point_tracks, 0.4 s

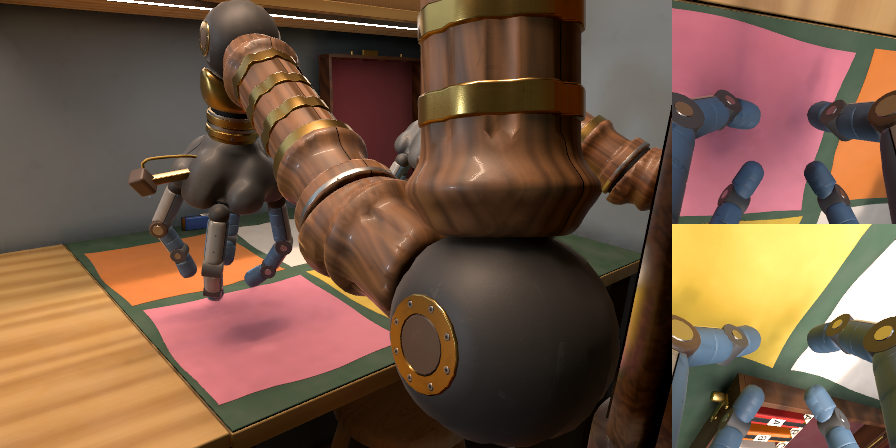R 134 -13 950, -22 84 50, -39 -55 74, 60, tips 0 -40 179, 40 0 179, 0 40 179, -39 0 179. L -146 58 686, -17 87 46, -99 -14 -10, 60, tips 0 40 179, 40 0 179, 0 -40 179, -40 0 179. Base. Camera 324, 3 -96 -28
0: (432.5, 154.4, 0.890)
1: (422.7, 228.0, 0.921)
2: (400.3, 203.8, 0.980)
3: (0.000, -0.040, 0.179)
4: (0.040, 0.000, 0.179)
5: (0.000, 0.040, 0.179)
6: (-0.039, 0.000, 0.179)
10: (227.5, 182.9, 0.631)
11: (188.5, 264.1, 0.682)
12: (251.6, 272.4, 0.690)
13: (0.000, 0.040, 0.179)
14: (0.040, 0.000, 0.179)
15: (0.000, -0.040, 0.179)
16: (-0.040, 0.000, 0.179)
base: (0.000, 0.000, 0.000)

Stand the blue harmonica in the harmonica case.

0: (382.8, 154.0, 0.893)
1: (368.6, 226.6, 0.924)
2: (357.6, 201.7, 0.987)
3: (0.000, -0.039, 0.179)
5: (0.000, 0.039, 0.179)
10: (201.5, 184.8, 0.615)
11: (163.4, 266.2, 0.669)
12: (227.4, 277.6, 0.672)
13: (0.000, 0.039, 0.179)
15: (0.000, -0.039, 0.179)
